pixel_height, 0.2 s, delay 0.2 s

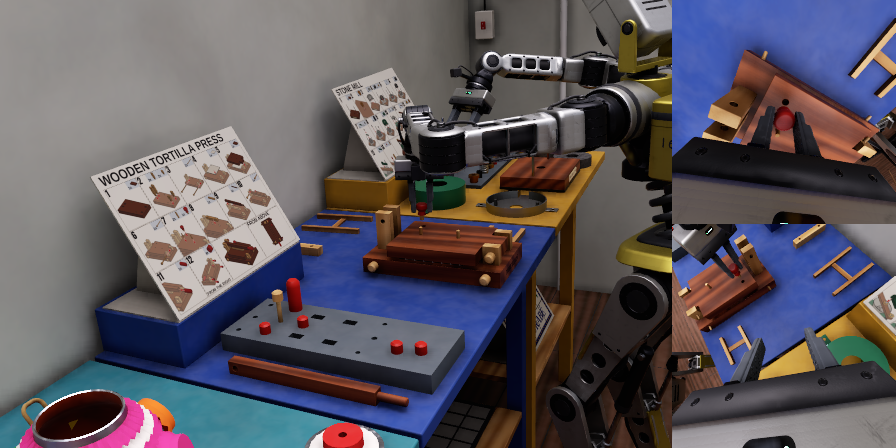R 285 407 1838, -50 76 -41, -63 0 78, 56. L 156 519 1579, 0 100 0, 98 0 -20, 26. Base. Camera 643, -3 33 95, 100 9 0

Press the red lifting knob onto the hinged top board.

R456132236 L421209114500503500490 B500500500
